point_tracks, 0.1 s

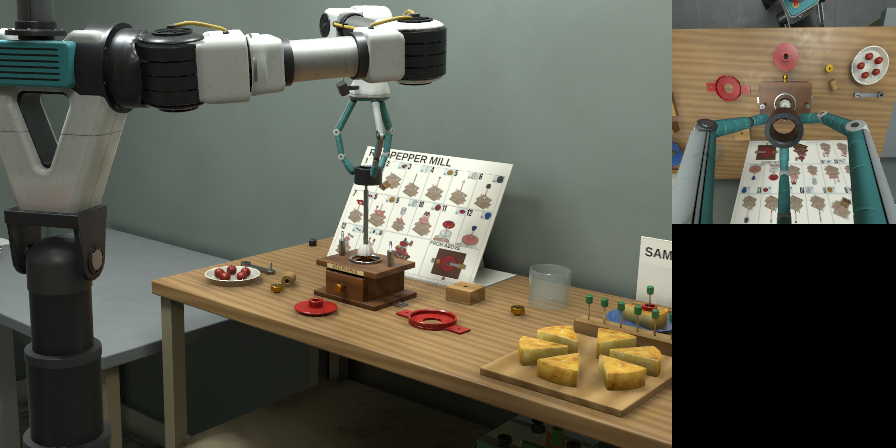R 66 -111 1881, -1 98 21, -30 -20 93, 52, tips 0 -32 198, 28 16 199, -28 17 199. Base. Camera 566, 1 -98 -21
0: (368.2, 110.5, 1.856)
1: (373.2, 171.6, 1.847)
2: (361.6, 166.5, 1.914)
3: (0.000, -0.032, 0.198)
4: (0.028, 0.016, 0.199)
5: (-0.028, 0.017, 0.199)
base: (0.000, 0.000, 0.000)

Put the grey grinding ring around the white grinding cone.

0: (366.4, 141.4, 1.872)
1: (370.1, 201.5, 1.871)
2: (360.9, 196.5, 1.924)
3: (0.000, -0.019, 0.195)
4: (0.011, 0.006, 0.194)
5: (-0.010, 0.006, 0.194)
